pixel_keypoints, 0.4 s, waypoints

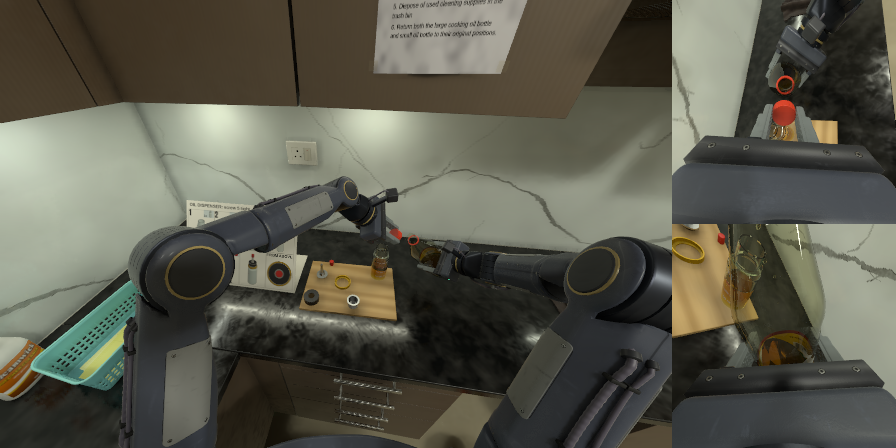R 301 105 744, -40 -1 92, 44 -88 18, 74. L 161 28 624, 70 41 59, -9 86 -50, 31. Base. Camera 678, 0 -80 -59

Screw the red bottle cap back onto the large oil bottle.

R621555499585563501593529498 L533487506560525509559505502 B500500500
